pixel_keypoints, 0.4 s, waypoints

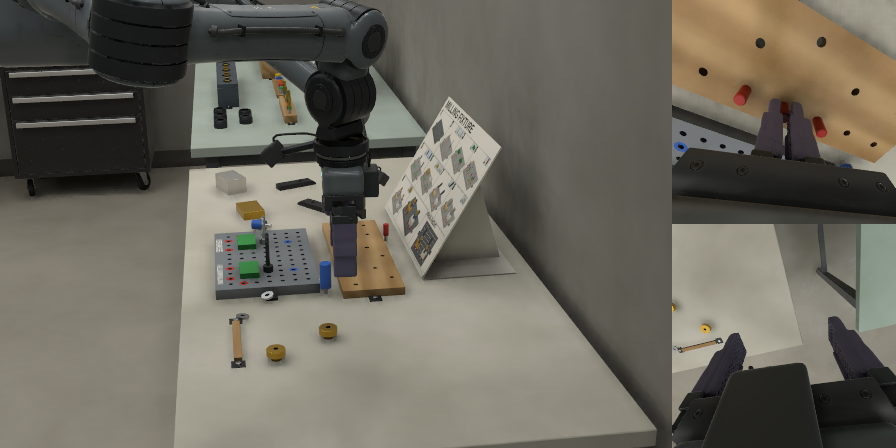R 9 36 1275, 2 93 35, 4 35 -93, 94. L 21 46 1998, 2 93 36, 38 32 -87, 10. Base. Camera 793, -2 -93 -35

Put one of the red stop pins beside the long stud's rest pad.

L490425489493512492489507487 B500500500
